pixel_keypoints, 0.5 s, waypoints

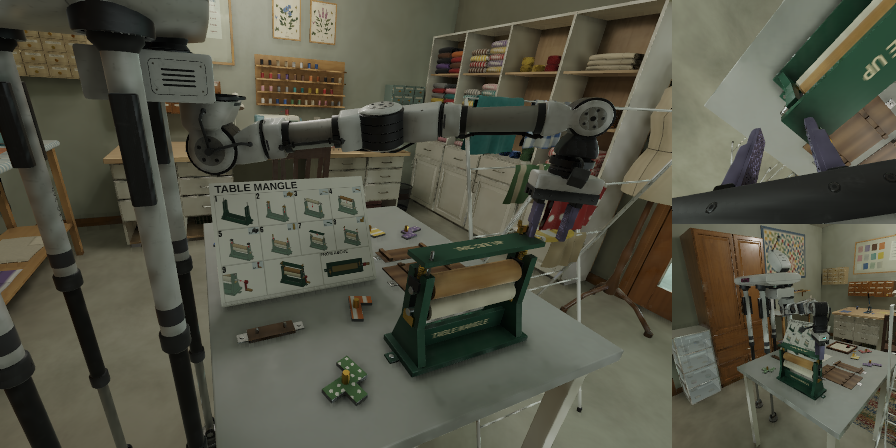R 428 17 650, -6 92 39, -98 -14 17, 46. Base. Camera 500, 6 -92 -39

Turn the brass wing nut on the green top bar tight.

R709419534709507530673500531 B500501500
